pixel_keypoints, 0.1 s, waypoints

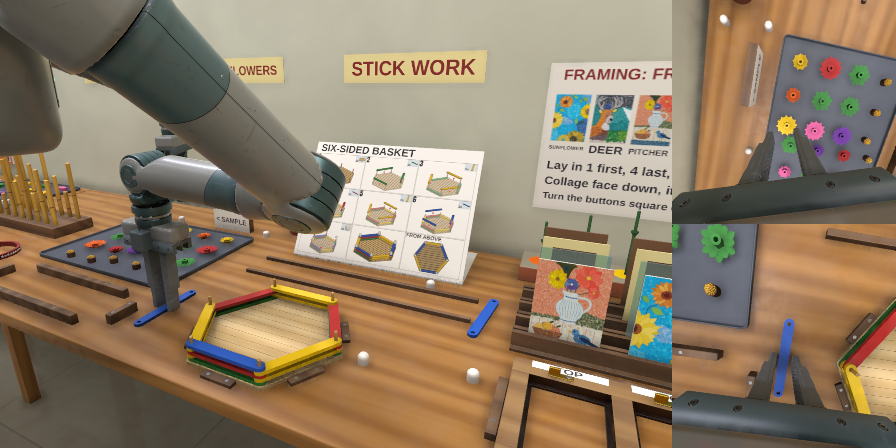R -333 152 876, 1 95 32, 89 14 -44, 27. L -431 -85 1245, 1 95 32, -13 32 -94, 36. Base. Camera 440, -1 -95 -32

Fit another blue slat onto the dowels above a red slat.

R322530500323612499338619502 L340390500341457500350450500 B500500500
